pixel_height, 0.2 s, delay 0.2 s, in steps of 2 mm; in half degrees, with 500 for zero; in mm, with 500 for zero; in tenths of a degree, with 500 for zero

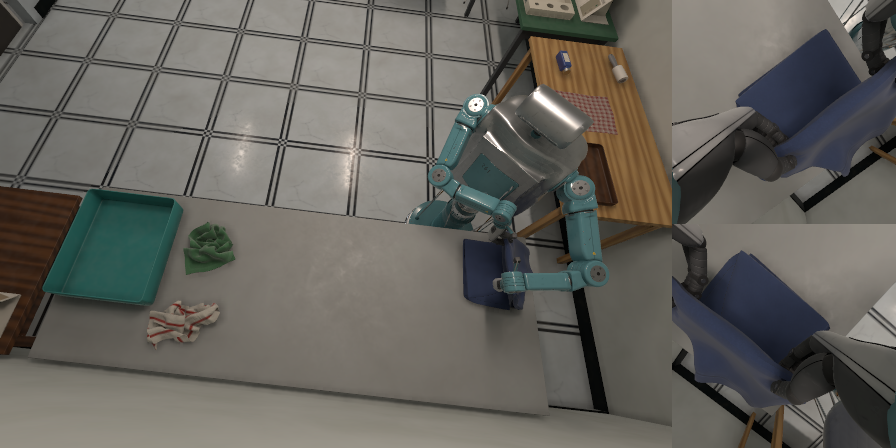R 819 1240 454, 85 49 -21, -49 87 2, 4, tips 15 38 124, 22 57 125, 5 58 125. L 801 1241 266, 87 49 4, 49 -87 -7, 5, tips 16 -40 122, 22 -59 125, 5 -60 124. Base. Camera 2195, 6 92 38, 100 -6 0

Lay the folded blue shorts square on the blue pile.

R499241468500500500496t502516494i499489496m500496498 L504284468500500500495t500489495i499510496m500503499 B500500500
